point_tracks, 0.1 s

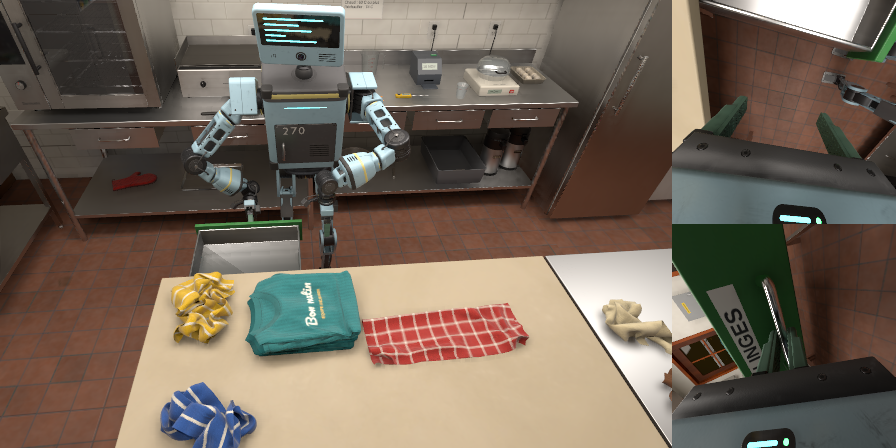R -393 21 1895, 10 91 -41, -6 41 91, 12. L -41 3 1647, -3 75 66, -10 -66 74, 97. Base. Camera 2004, 3 -75 -67
0: (249.6, 204.4, 1.943)
1: (249.6, 226.1, 1.880)
2: (250.5, 228.9, 1.909)
10: (325.2, 200.3, 1.568)
11: (323.5, 214.4, 1.691)
12: (326.0, 233.7, 1.603)
base: (0.000, 0.000, 0.000)

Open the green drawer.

0: (249.7, 202.5, 1.951)
1: (250.1, 224.6, 1.894)
2: (250.7, 226.4, 1.912)
10: (325.2, 200.0, 1.568)
11: (323.5, 214.2, 1.691)
12: (326.0, 233.5, 1.603)
